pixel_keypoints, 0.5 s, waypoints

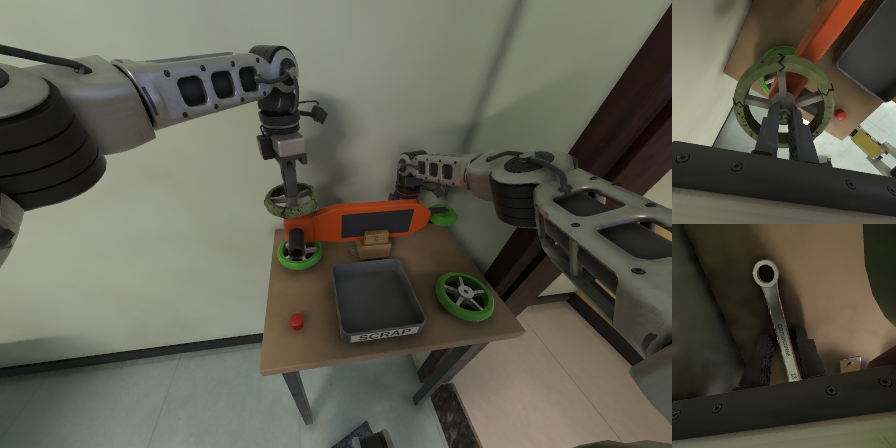R 196 8 697, 0 77 64, 14 64 -76, 27. L -97 -77 479, 0 77 64, 46 57 -68, 12. Base. Head -11 40. Camera 468, 0 -76 -64

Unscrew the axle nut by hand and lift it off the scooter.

R574425436562471451568489437 L446358498449453485459437512 B500500500
